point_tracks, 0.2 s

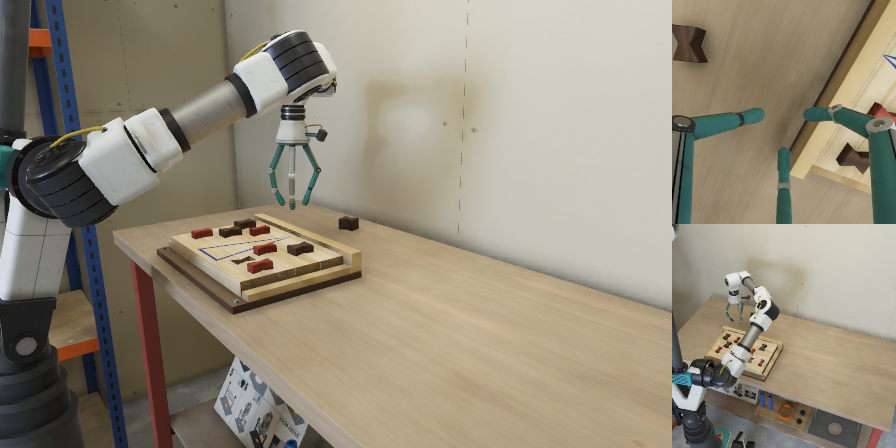R -107 -54 1269, -2 97 24, -86 11 -51, 50, tips 0 -31 199, 27 16 200, -27 16 200. Base. Camera 1215, -2 -97 -26
0: (292.3, 153.3, 1.241)
1: (304.8, 200.2, 1.287)
2: (279.8, 202.6, 1.252)
3: (0.000, -0.031, 0.199)
4: (0.027, 0.016, 0.200)
5: (-0.027, 0.016, 0.200)
base: (0.000, 0.000, 0.000)

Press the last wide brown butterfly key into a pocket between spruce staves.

0: (322.7, 151.4, 1.277)
1: (335.2, 196.7, 1.323)
2: (310.9, 199.4, 1.291)
4: (0.028, 0.016, 0.199)
